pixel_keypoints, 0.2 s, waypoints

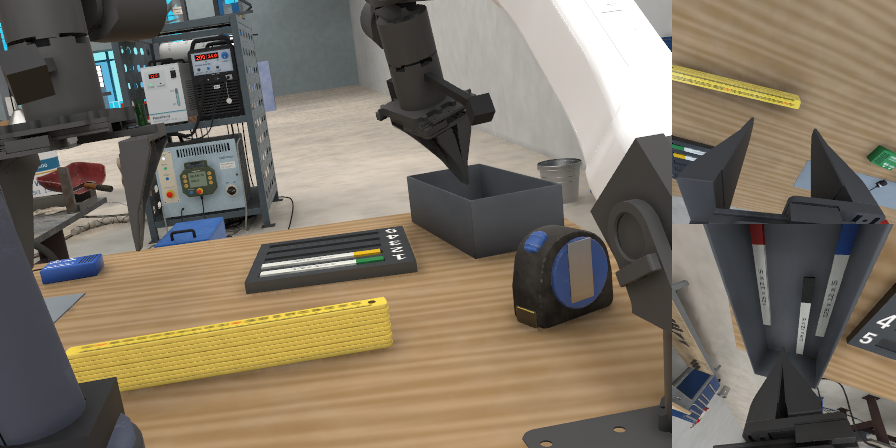R 150 -58 803, 30 81 51, -82 49 -29, 0. L -181 14 482, 16 97 20, -98 18 -8, 75. Camera 203, -14 -97 -22

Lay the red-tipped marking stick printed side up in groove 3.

R624323528657448521643459525 L205275500178548500313510500
